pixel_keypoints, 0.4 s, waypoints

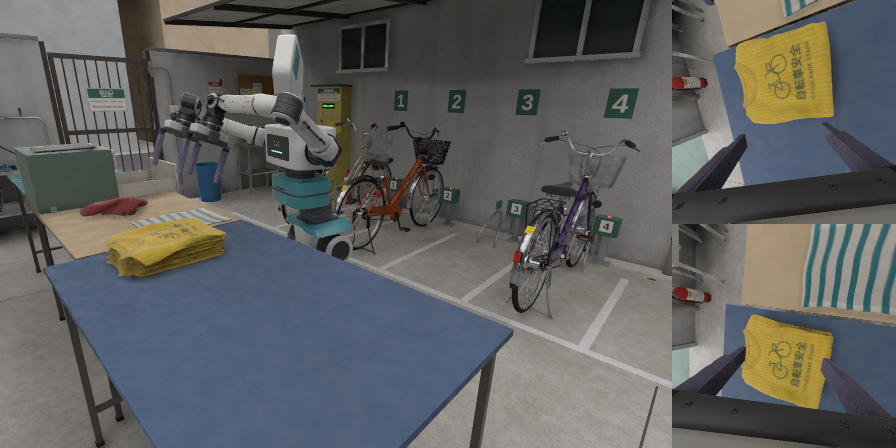R -634 -223 1484, -27 96 4, 66 15 74, 128. L -483 -173 1340, -27 96 4, 66 16 74, 128. Base. Camera 567, 1 -95 -31

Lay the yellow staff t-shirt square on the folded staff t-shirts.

done
